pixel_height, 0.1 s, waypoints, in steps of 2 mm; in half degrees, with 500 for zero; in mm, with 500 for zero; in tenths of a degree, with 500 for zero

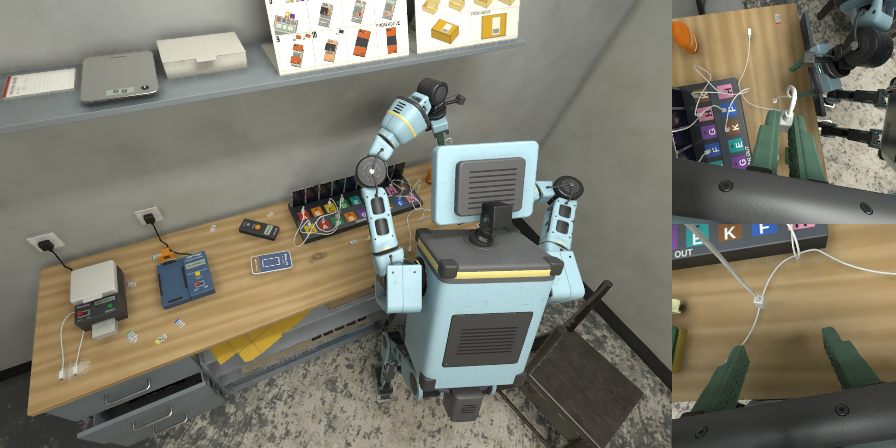R 522 1060 893, -29 85 43, 85 2 52, 70. L 414 719 945, 42 91 0, 2 -1 -100, 10. Base. Camera 2036, 5 78 62, 100 -6 0

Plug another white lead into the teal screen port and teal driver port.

R440218483501509502500 L440142659500500500490 B500500500
